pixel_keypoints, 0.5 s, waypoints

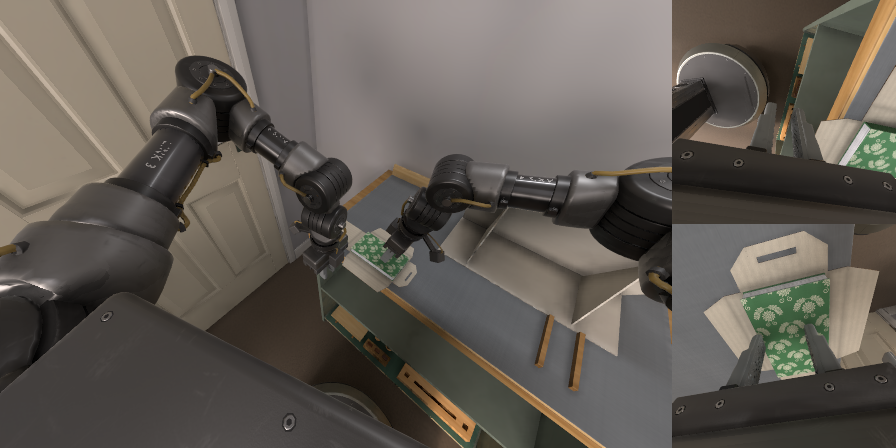R 156 79 637, -18 53 83, -67 55 -50, 48. L -23 127 610, 0 67 74, 67 -55 50, 20. Base. Camera 570, 0 -67 -74

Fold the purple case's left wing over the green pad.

R589527489564536490555551507 L511536490511571484507579499 B500500500
